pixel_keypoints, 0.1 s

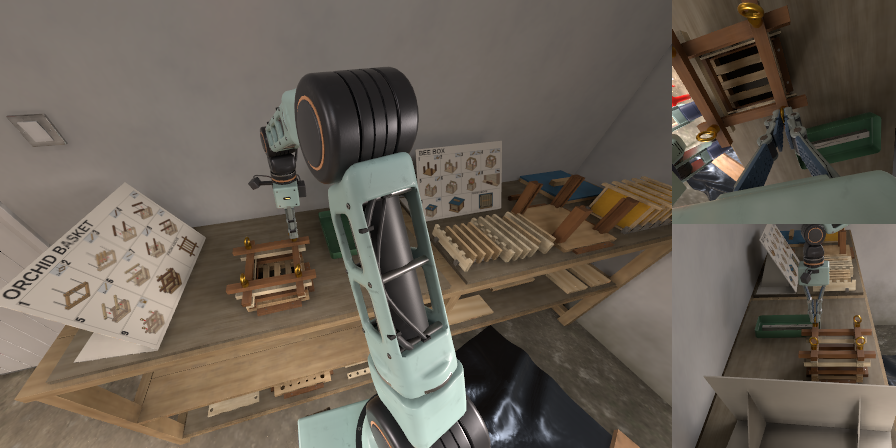R -133 22 695, 0 77 64, -21 -63 75, 5. Base. Camera 630, 0 -77 -64

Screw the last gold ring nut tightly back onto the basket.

R451463502455513507457508497 B500500500
